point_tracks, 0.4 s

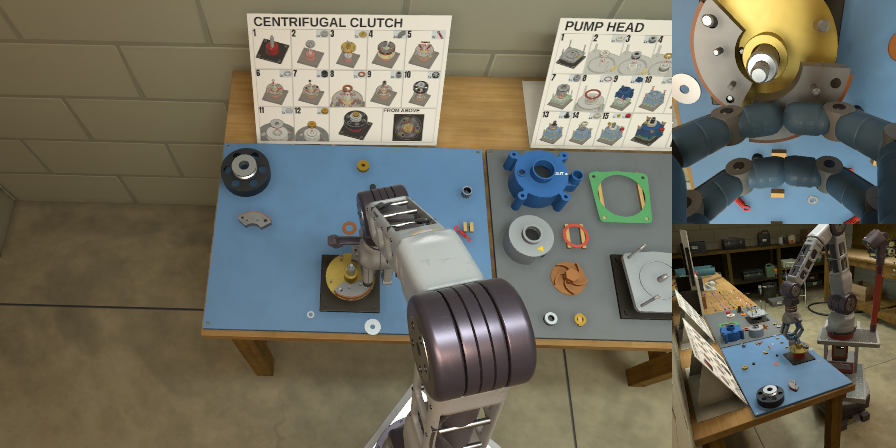R 76 79 1175, 0 40 92, -3 -92 40, 0, tips 18 -7 130, 18 7 130, -18 5 129, -18 -5 129. Base. Camera 1199, 0 -40 -92
0: (377.6, 240.6, 1.065)
1: (373.8, 268.0, 1.171)
2: (373.2, 258.4, 1.179)
3: (0.018, -0.007, 0.130)
4: (0.018, 0.007, 0.130)
5: (-0.018, 0.005, 0.129)
6: (-0.018, -0.005, 0.129)
base: (0.000, 0.000, 0.000)

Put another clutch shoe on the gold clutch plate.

0: (378.9, 242.7, 1.072)
1: (373.5, 268.7, 1.179)
2: (372.7, 259.2, 1.187)
3: (0.018, 0.006, 0.120)
4: (0.018, -0.014, 0.114)
5: (-0.018, -0.016, 0.114)
6: (-0.018, 0.015, 0.114)
